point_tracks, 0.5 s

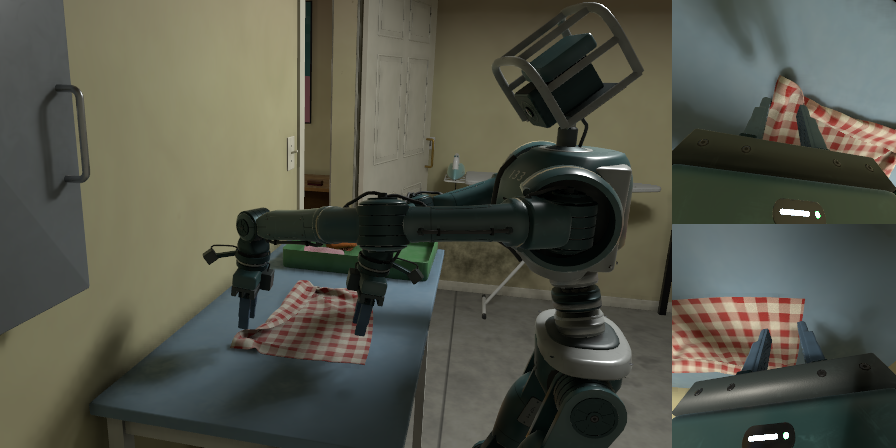R 48 203 1166, -20 93 32, 5 34 -94, 37. L -186 195 1196, -14 93 34, 13 -32 94, 38. Base. Camera 561, 2 -97 -25
0: (371.8, 269.8, 1.128)
1: (357.4, 316.0, 1.193)
2: (360.0, 330.1, 1.139)
10: (250.9, 264.3, 1.155)
11: (249.8, 309.9, 1.223)
12: (242.1, 323.1, 1.169)
base: (0.000, 0.000, 0.000)

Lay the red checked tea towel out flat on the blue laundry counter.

0: (377.8, 280.8, 1.092)
1: (368.3, 329.2, 1.157)
2: (361.9, 342.1, 1.103)
10: (250.1, 266.0, 1.156)
11: (251.7, 311.9, 1.224)
12: (240.2, 324.3, 1.171)
